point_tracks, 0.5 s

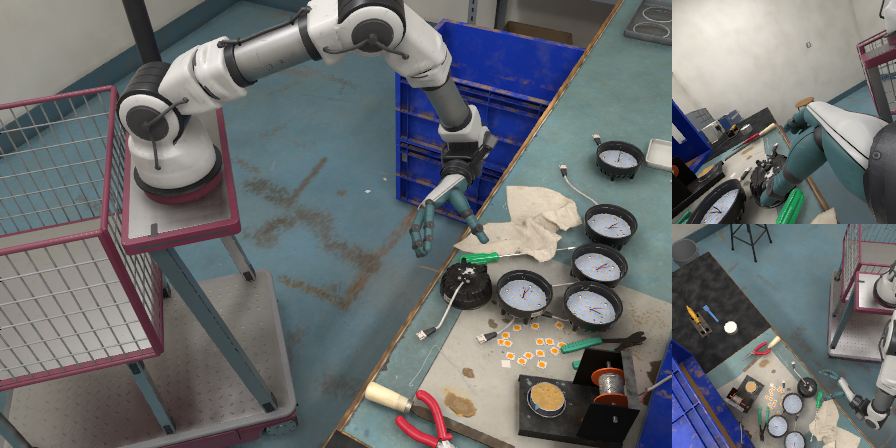R 214 33 1112, 24 90 -35, -94 13 -31, 96, tips 15 -12 123, 21 106 124, 4 106 125, -13 107 122. Camera 1650, -7 -71 -70
0: (433.6, 182.6, 1.154)
1: (481.4, 236.8, 1.130)
2: (424.8, 245.8, 1.094)
3: (0.015, -0.012, 0.123)
4: (0.021, 0.106, 0.124)
5: (0.004, 0.106, 0.125)
6: (-0.013, 0.107, 0.122)

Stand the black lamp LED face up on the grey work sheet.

0: (437.2, 190.4, 1.152)
1: (485.1, 244.9, 1.128)
2: (428.4, 254.2, 1.092)
